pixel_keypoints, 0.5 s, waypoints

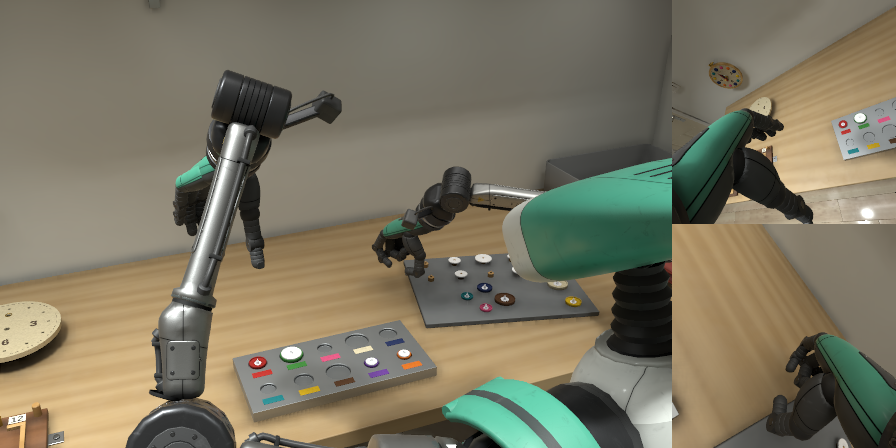R 119 92 1360, 1 90 43, -73 -29 61, 19, tips 17 23 106, 17 70 107, 6 43 75, -10 40 66, -21 39 59. L -123 19 866, 3 90 44, 57 35 -75, 96, tips 15 12 123, 21 -106 124, 4 -106 125, -13 -107 122, -28 -104 102. Base. Camera 1578, -3 -90 -44

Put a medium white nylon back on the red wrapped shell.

R616464571620549568605540568t500500500i500500500m500500500r500500500l501500500 B500500500
